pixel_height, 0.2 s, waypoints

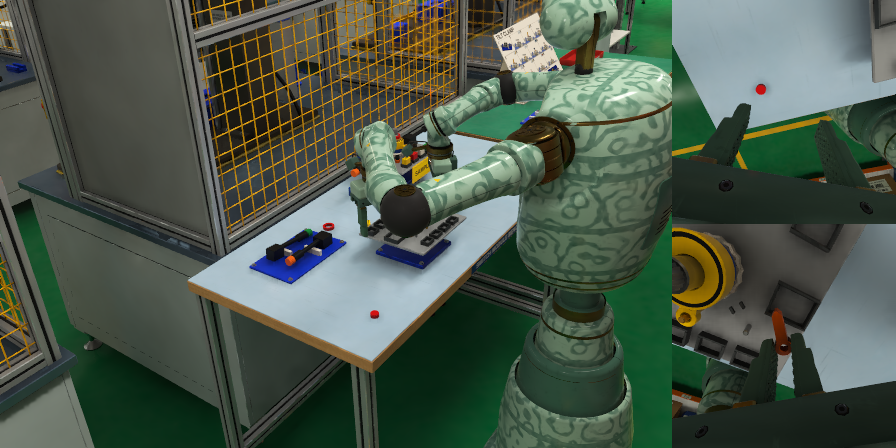R 219 860 1667, 0 100 0, -2 0 100, 15. L 42 780 1378, -1 100 0, 91 1 41, 62. Base. Camera 990, -3 49 87, 100 7 0

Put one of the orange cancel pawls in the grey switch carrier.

R436201131500479500485 L377226211500500500499 B500500500
